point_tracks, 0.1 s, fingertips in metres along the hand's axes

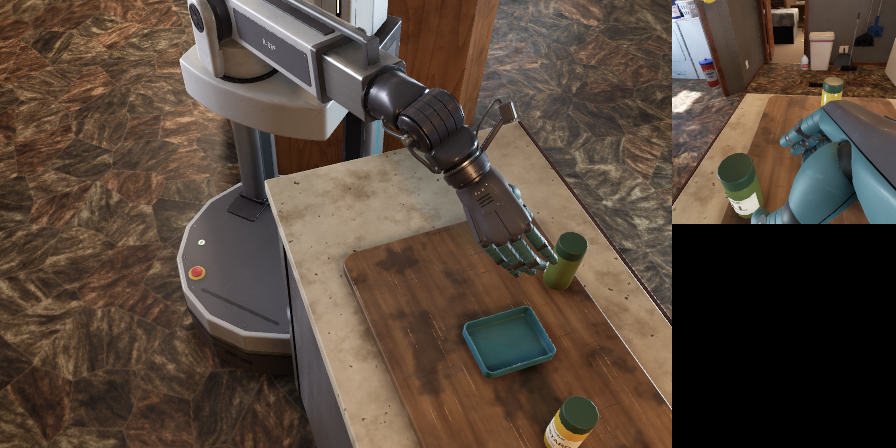R 287 18 917, 64 40 65, 16 76 -63, 69, tips 15 6 122, 21 89 123, 4 90 123, -12 90 120, -28 92 103. Camera 856, 0 -64 -77
0: (494.6, 199.8, 0.839)
1: (524.2, 212.4, 0.945)
2: (546.6, 260.2, 0.889)
3 thumb: (0.015, 0.006, 0.122)
4 index: (0.021, 0.089, 0.123)
5 middle: (0.004, 0.090, 0.123)
6 ring: (-0.012, 0.090, 0.120)
7 little: (-0.028, 0.092, 0.103)

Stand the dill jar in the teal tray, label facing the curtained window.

0: (509.5, 212.6, 0.855)
1: (537.1, 223.5, 0.961)
2: (559.1, 270.2, 0.907)
3 thumb: (0.015, 0.007, 0.122)
4 index: (0.021, 0.087, 0.123)
5 middle: (0.004, 0.087, 0.123)
6 ring: (-0.012, 0.089, 0.120)
